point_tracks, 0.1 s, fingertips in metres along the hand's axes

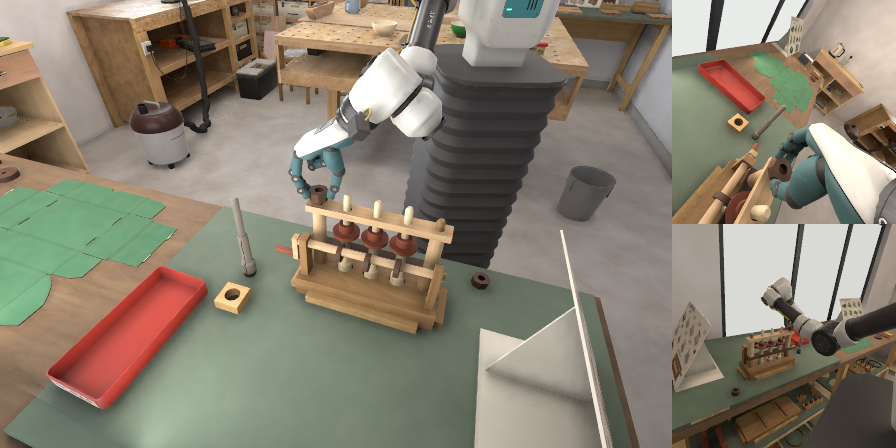R -32 -60 642, 0 77 64, -97 -17 20, 27, tips 15 24 124, 24 66 125, 6 67 125, -10 43 56, -22 42 51. Base. Camera 607, 1 -76 -65
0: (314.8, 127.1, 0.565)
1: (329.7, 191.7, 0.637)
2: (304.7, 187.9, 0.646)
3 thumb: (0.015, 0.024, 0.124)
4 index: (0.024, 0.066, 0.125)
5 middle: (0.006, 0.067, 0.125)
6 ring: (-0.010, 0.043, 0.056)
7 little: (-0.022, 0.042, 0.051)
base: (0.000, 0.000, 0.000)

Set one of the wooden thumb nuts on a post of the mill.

0: (315.4, 126.5, 0.565)
1: (325.3, 191.7, 0.636)
2: (309.0, 187.1, 0.647)
3 thumb: (0.015, 0.025, 0.124)
4 index: (0.024, 0.065, 0.125)
5 middle: (0.006, 0.066, 0.125)
6 ring: (-0.011, 0.043, 0.056)
7 little: (-0.021, 0.042, 0.051)
